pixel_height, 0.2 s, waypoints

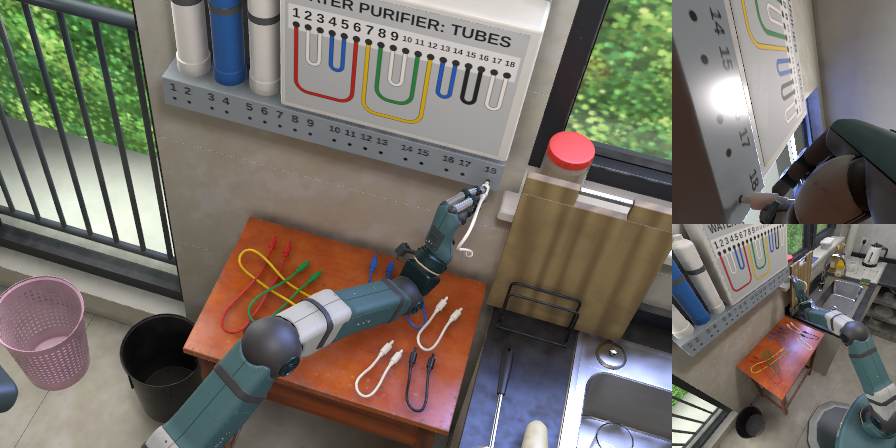R 326 1224 1068, 80 -15 58, -18 -98 0, 1, tips 15 38 125, 16 62 125, 7 45 63. Base. Camera 1649, 3 78 63, 100 -4 0

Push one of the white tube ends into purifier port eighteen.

R480194425500500500499t502512496i501490497m500500500 B500500500
